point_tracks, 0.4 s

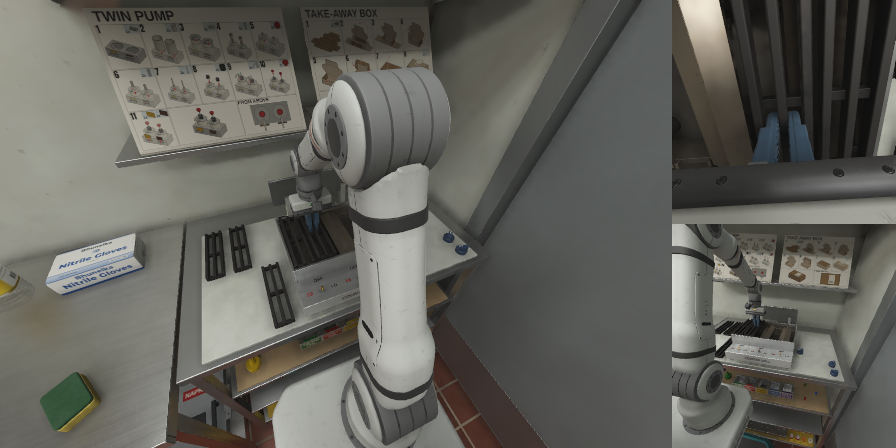R -71 8 727, 0 73 68, -92 26 -28, 9. Base. Camera 1542, 0 -73 -68
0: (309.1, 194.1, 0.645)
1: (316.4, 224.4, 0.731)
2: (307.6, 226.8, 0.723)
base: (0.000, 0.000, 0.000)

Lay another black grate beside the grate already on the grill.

0: (305.8, 195.3, 0.642)
1: (312.2, 226.0, 0.727)
2: (306.1, 227.7, 0.721)
